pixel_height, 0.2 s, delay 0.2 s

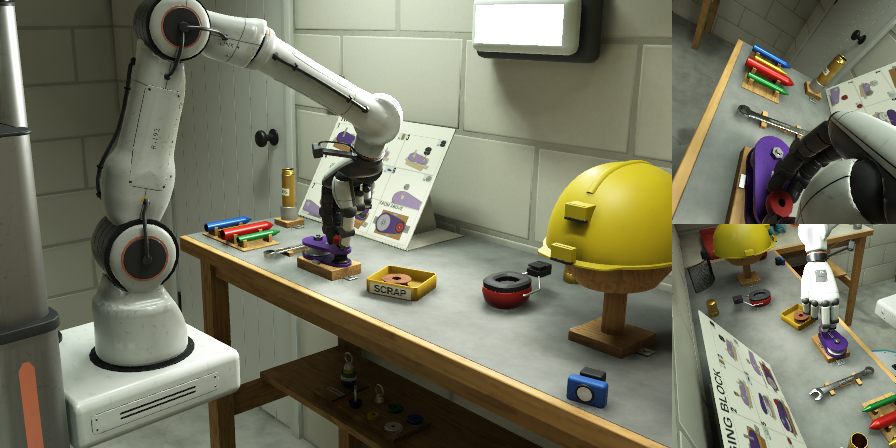R 7 451 1556, -1 100 -1, -34 1 94, 21, tips 21 46 176, 34 88 178, 9 89 177, -14 59 80, -31 59 72. Base. Camera 533, 0 26 96, 100 1 0

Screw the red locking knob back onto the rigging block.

R339236083500572498485t501515496i498492498m500495497r500501499l500501499 B500500500
